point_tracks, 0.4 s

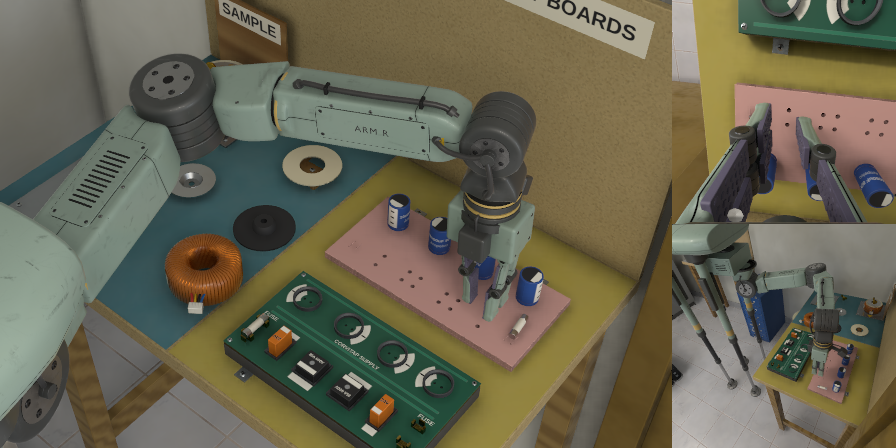R 178 84 1214, 4 72 69, -83 -37 43, 22. Base. Camera 1008, 0 -70 -71
0: (489.0, 220.9, 1.131)
1: (497.9, 299.6, 1.205)
2: (467.0, 285.9, 1.223)
base: (0.000, 0.000, 0.000)

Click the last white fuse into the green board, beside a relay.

0: (534.1, 239.4, 1.151)
1: (536.0, 313.6, 1.228)
2: (505.0, 299.3, 1.244)
